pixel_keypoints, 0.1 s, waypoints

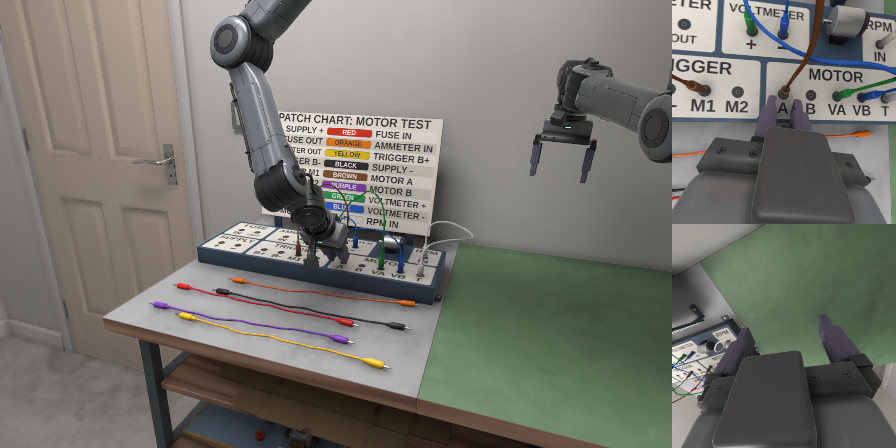R 509 -116 1000, -2 93 36, 86 20 -47, 94. L 6 73 1012, 29 52 80, 89 16 -43, 22. Base. Camera 1353, 1 -94 -34

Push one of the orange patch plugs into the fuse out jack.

R730344501693418501747429500 L473497468500550460484543465 B500500500
